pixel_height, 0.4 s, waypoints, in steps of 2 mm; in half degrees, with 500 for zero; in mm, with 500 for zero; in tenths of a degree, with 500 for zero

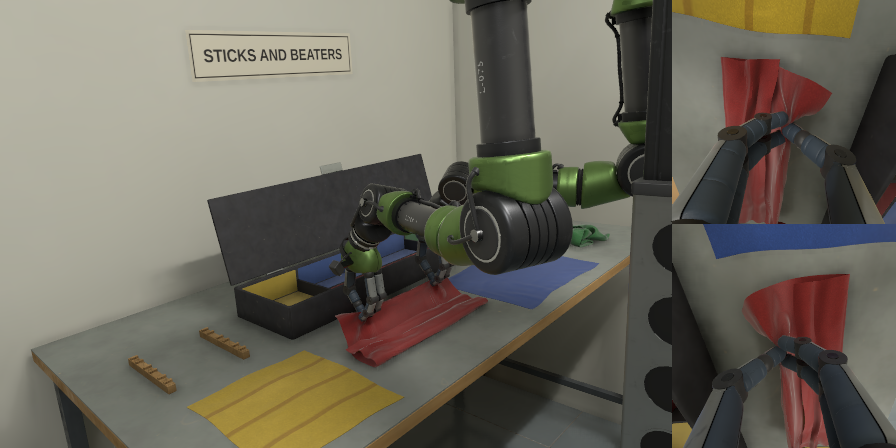R 194 426 1162, 0 100 0, 69 0 -73, 0, tips 0 -7 146, 12 2 147, -12 3 147. L 23 427 1001, 0 100 0, -69 0 72, 0, tips 0 6 145, 12 -4 147, -12 -3 146. Base. Camera 1295, -2 24 97, 100 8 0

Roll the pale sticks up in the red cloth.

R436275437500500500500t500529481i500476486m500476486 L365308437500500500501t500472482i500524487m500522487 B500500500
